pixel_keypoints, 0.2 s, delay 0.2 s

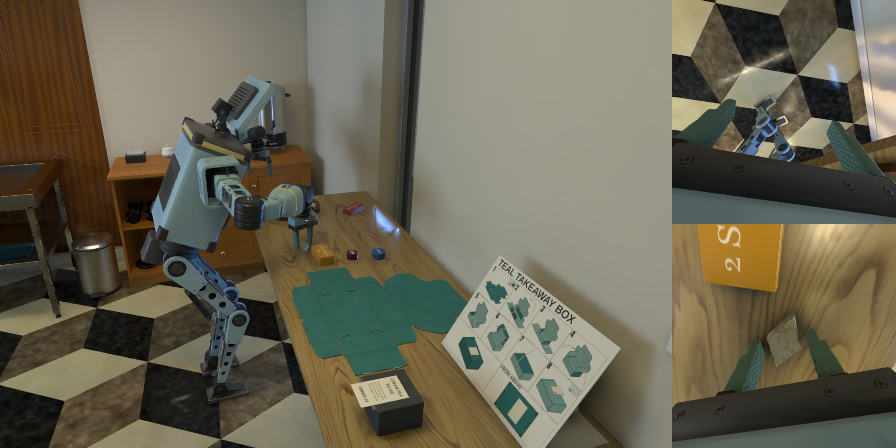R -129 76 1970, 0 92 40, -76 26 -60, 52. L -402 -268 2599, -1 92 40, 94 14 -31, 110. Base. Camera 880, 0 -92 -40

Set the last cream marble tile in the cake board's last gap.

R466485500469525493465528507
